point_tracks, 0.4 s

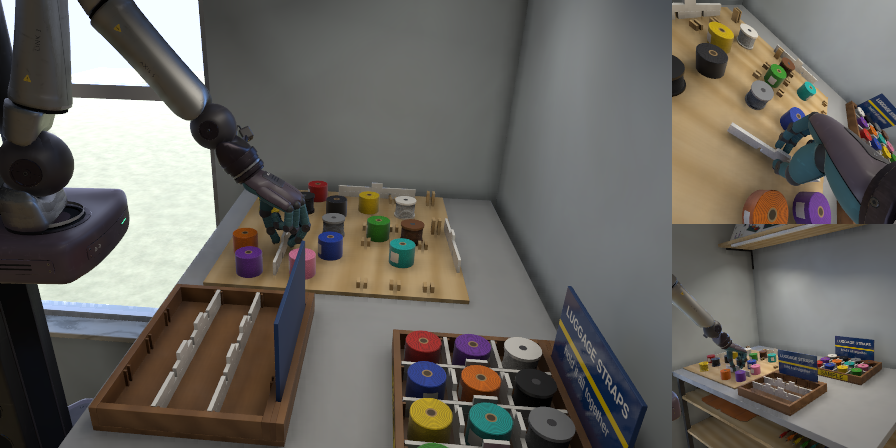R -96 25 958, -2 91 41, 100 6 -7, 15, tips 15 32 124, 24 62 125, 6 62 125, -10 40 66, -21 39 59. Base. Camera 455, 2 -91 -41
0: (281.8, 175.1, 0.908)
1: (273.9, 235.9, 0.959)
2: (292.3, 237.0, 0.957)
3: (0.015, 0.032, 0.124)
4: (0.024, 0.062, 0.125)
5: (0.006, 0.062, 0.125)
6: (-0.010, 0.040, 0.066)
7: (-0.021, 0.039, 0.059)
base: (0.000, 0.000, 0.000)

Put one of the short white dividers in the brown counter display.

0: (281.8, 175.1, 0.909)
1: (276.6, 236.0, 0.959)
2: (289.5, 236.8, 0.957)
3: (0.015, 0.037, 0.124)
4: (0.024, 0.056, 0.125)
5: (0.006, 0.056, 0.125)
6: (-0.010, 0.040, 0.067)
7: (-0.021, 0.039, 0.060)
